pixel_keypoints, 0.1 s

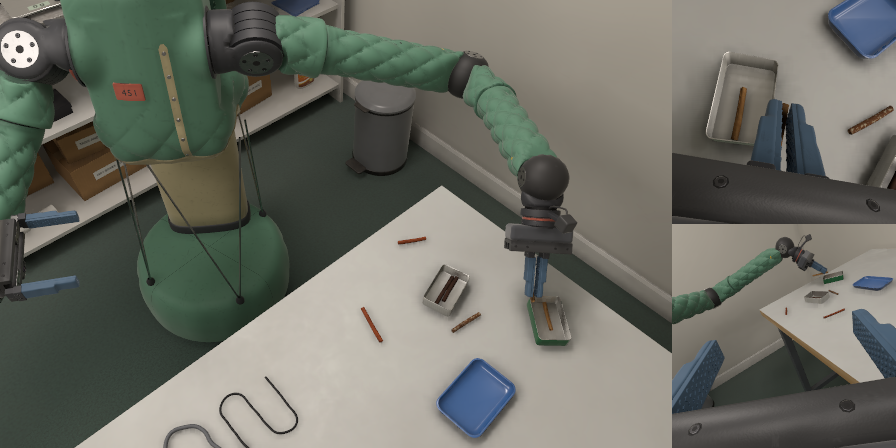R -411 38 859, 96 -15 22, 24 81 -53, 110. L 369 123 1040, -5 100 8, -100 -6 4, 6. Camera 949, 0 -63 -77

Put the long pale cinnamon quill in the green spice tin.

R151554500235485500234590500 L704510496692605496709606497
